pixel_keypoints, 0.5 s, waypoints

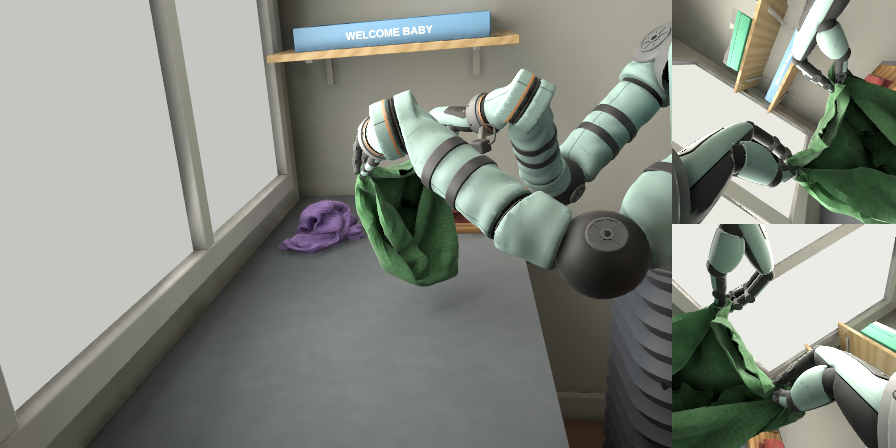R 161 -123 1025, -21 63 75, -69 -64 35, 0, tips 10 35 104, 19 45 106, 4 51 104. L 44 -89 959, -20 63 75, 15 78 -61, 0, tips 14 -34 105, 18 -46 105, 3 -38 106. Base. Camera 1290, -9 -94 -32

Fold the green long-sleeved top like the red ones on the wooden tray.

R623305510601395505592386504t505525488i497479489m499495497 L558326500537422495534410495t503473486i498517492m501510493
